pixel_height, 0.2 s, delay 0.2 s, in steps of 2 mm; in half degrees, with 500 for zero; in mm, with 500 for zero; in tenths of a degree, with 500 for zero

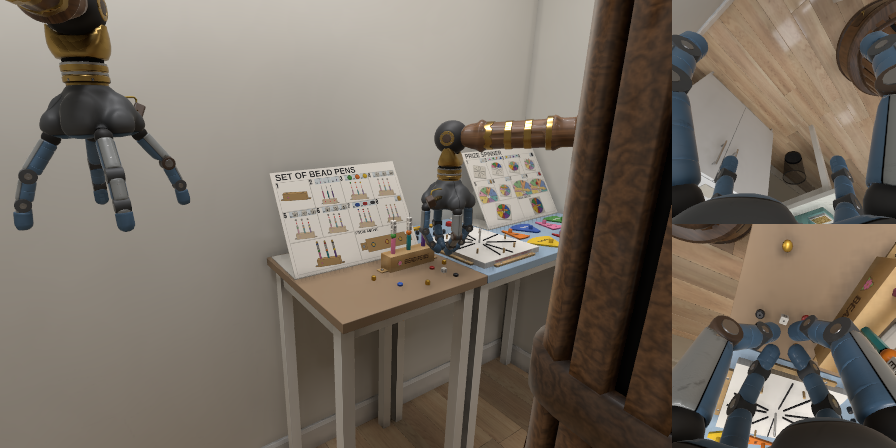R 281 350 955, 0 100 0, -14 0 99, 20, tips 0 -19 178, 20 0 179, 0 20 179, -20 0 179. L -359 135 587, 0 100 0, 79 0 62, 195, tips 0 110 179, 110 0 179, 0 -110 179, -110 0 179. Base. Camera 1225, -1 28 96, 100 2 0

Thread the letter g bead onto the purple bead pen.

R444249432500500500501t500500500i500500500m500500500r500500500 L111205545 B500500500
